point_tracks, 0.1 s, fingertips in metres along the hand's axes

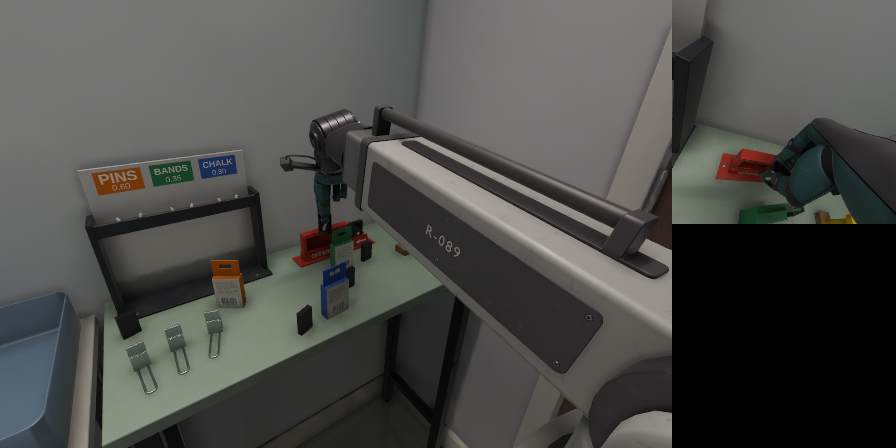R -26 -19 734, 1 90 43, -10 -43 90, 5, tips 15 37 122, 23 58 122, 7 56 123, -8 28 65, -17 31 57. Base. Camera 424, -1 -90 -43
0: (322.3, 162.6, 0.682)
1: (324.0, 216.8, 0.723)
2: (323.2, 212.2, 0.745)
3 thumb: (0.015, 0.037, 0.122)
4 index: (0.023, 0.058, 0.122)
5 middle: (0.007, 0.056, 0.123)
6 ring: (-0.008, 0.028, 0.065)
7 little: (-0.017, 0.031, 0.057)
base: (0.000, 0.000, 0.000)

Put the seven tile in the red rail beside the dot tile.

0: (338.9, 154.5, 0.708)
1: (340.5, 206.6, 0.752)
2: (338.2, 203.4, 0.770)
3 thumb: (0.017, 0.050, 0.116)
4 index: (0.023, 0.053, 0.120)
5 middle: (0.006, 0.048, 0.119)
6 ring: (-0.008, 0.028, 0.063)
7 little: (-0.017, 0.031, 0.058)
